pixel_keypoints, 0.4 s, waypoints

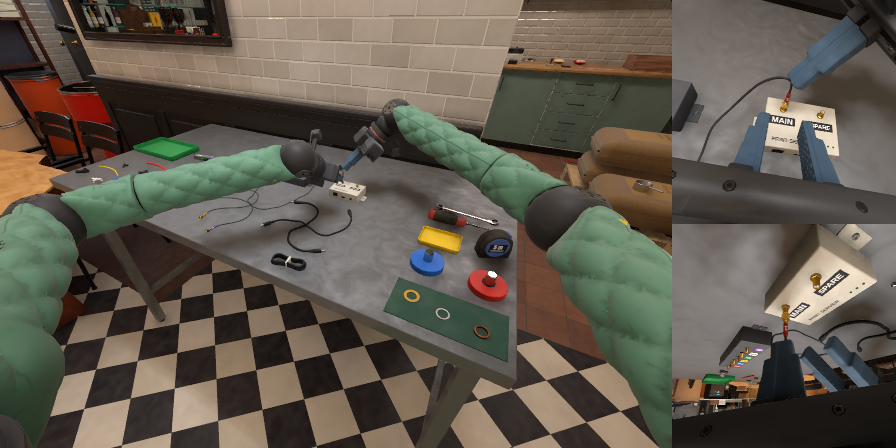R 34 -185 888, -67 61 42, 20 69 -69, 0. L -5 -146 858, 41 5 91, 86 30 -41, 30. Camera 464, 0 -81 -59

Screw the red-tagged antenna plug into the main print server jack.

R537370500 L492421491508433508495431495
